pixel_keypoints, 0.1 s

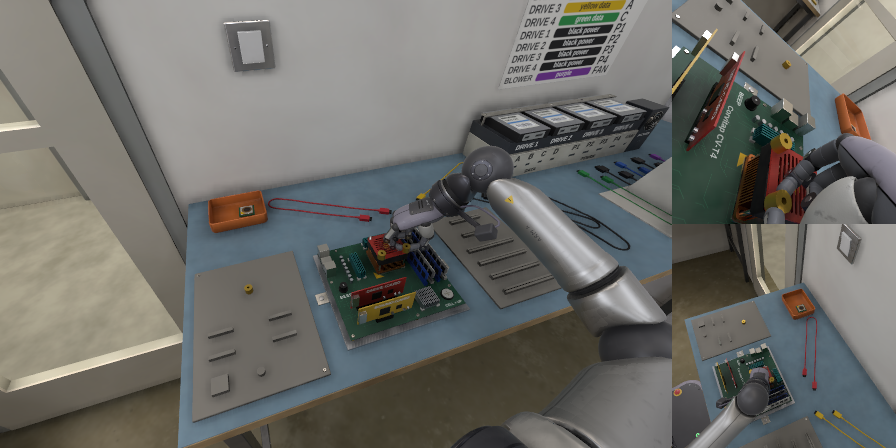R 130 49 570, 0 75 67, -99 -9 10, 4, tips 14 27 90, 15 49 92, 6 38 53, -8 36 47. Base. Head -30 42. Camera 476, 0 -74 -67

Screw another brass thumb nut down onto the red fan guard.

R579462498572537499562536498t500503499i500497499m500500500r500499501 B500500500 E499500
